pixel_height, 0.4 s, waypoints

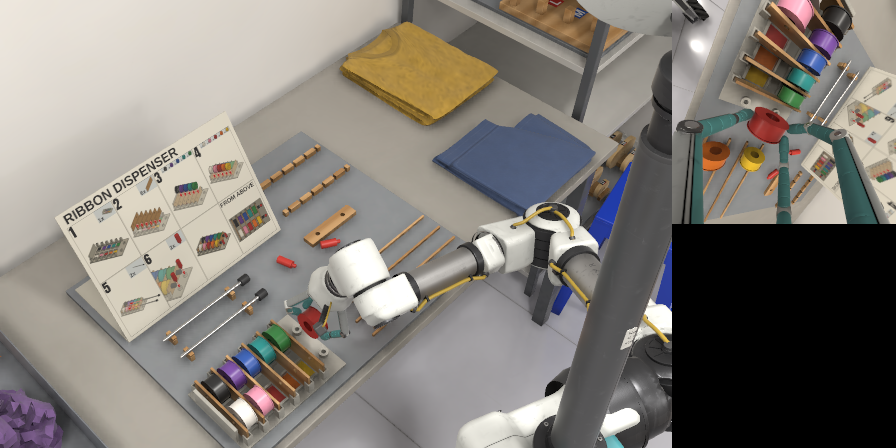R -66 1317 943, -34 88 33, -63 -47 62, 42, tips 0 -59 200, 9 6 199, -10 6 200. Base. Camera 1449, 0 75 66, 100 0 0

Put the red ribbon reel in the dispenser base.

R264356124501500501485t500510500i500493499m500493499 B500500500
